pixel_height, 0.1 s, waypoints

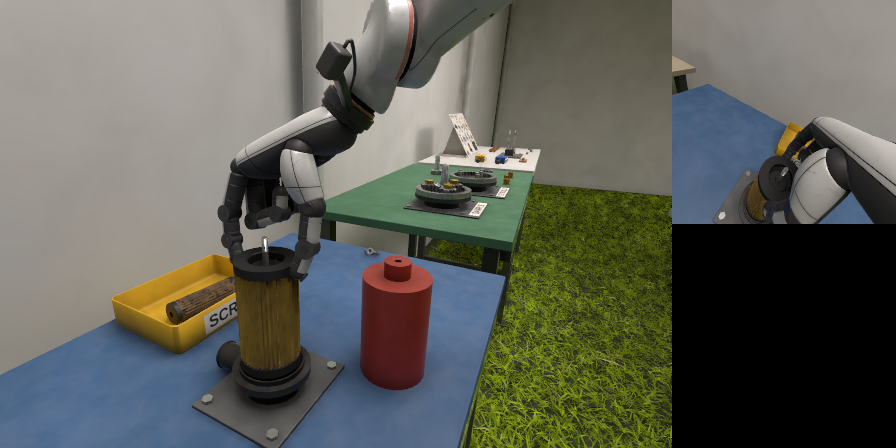R -87 183 426, -10 98 -19, -89 0 46, 50, tips 22 18 177, 22 115 178, 9 64 89, -15 61 79, -31 59 72. Camera 383, 0 31 95, 100 0 0

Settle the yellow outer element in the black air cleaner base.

R266259195500500500485t501519498i501482498m500499501r500501500l501499501
